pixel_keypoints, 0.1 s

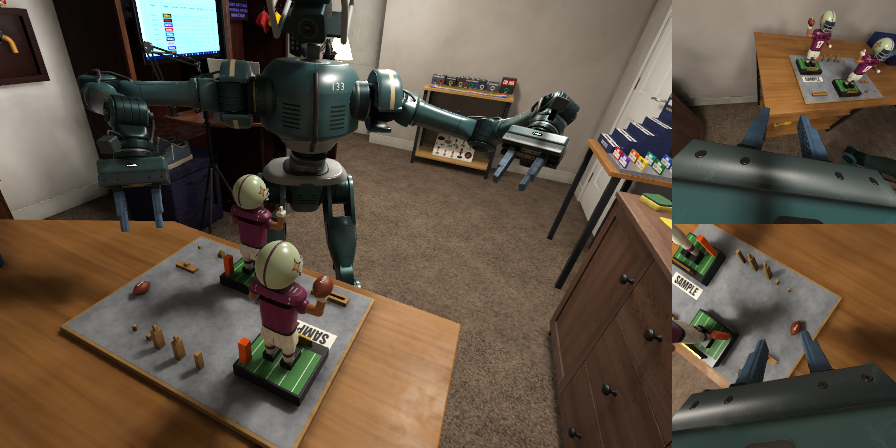R -368 -1 647, 12 99 3, -93 12 -34, 46. L 343 -87 670, -62 74 -27, -72 -39 57, 40. Base. Camera 1306, 7 -86 -51

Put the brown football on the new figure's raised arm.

R307426530327517514290519529 L700371500
